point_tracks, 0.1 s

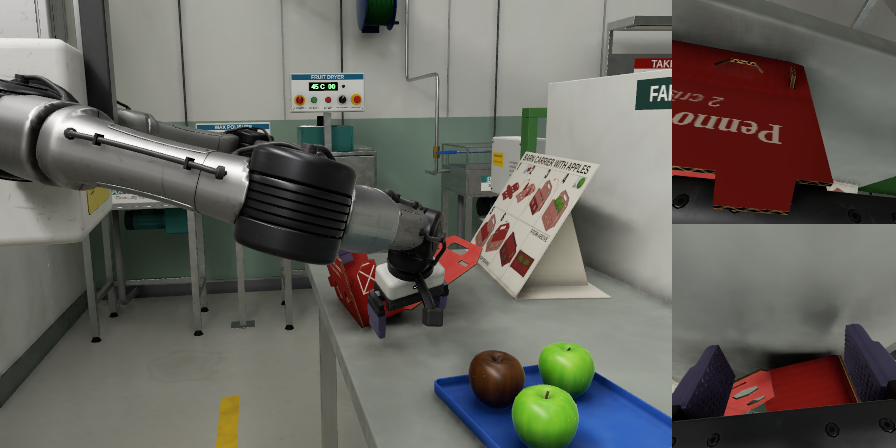R 114 148 939, 2 81 59, -92 24 -31, 94. L 12 66 1145, 32 92 23, -22 -17 96, 2. Base. Camera 1209, -2 -98 -18
0: (410.0, 257.1, 0.868)
1: (436.2, 304.4, 0.956)
2: (374.0, 325.1, 0.921)
10: (321.3, 200.1, 1.117)
11: (339.7, 255.4, 1.156)
12: (342.3, 257.9, 1.134)
base: (0.000, 0.000, 0.000)

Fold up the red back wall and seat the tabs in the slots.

0: (441.0, 259.2, 0.880)
1: (451.5, 307.9, 0.974)
2: (391.9, 320.7, 0.930)
10: (320.4, 200.2, 1.119)
11: (339.6, 255.5, 1.155)
12: (342.0, 257.7, 1.136)
